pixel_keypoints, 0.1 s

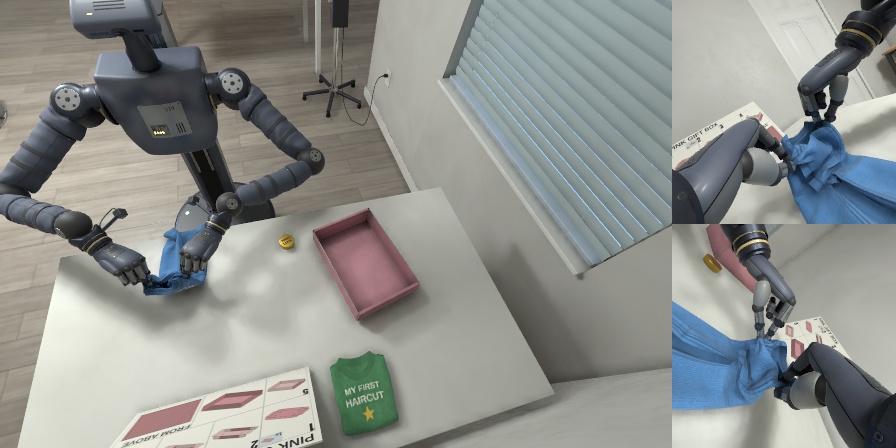R -513 160 830, 22 83 51, 90 2 -43, 0, tips 14 39 125, 16 52 126, 6 45 63, -10 43 56, -22 42 51. L -413 137 852, -36 87 34, 21 -27 94, 0, tips 18 -39 125, 17 -53 126, 6 -45 63, -10 -43 56, -22 -42 51. Base. Camera 1677, 5 -53 -85

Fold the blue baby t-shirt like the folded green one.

R289522523309577512316578508t503522492i504480492m500500500r500500500l500500500 L362508517355563509350566509t499479492i503521491m500500501r499500501l500500500 B500500500
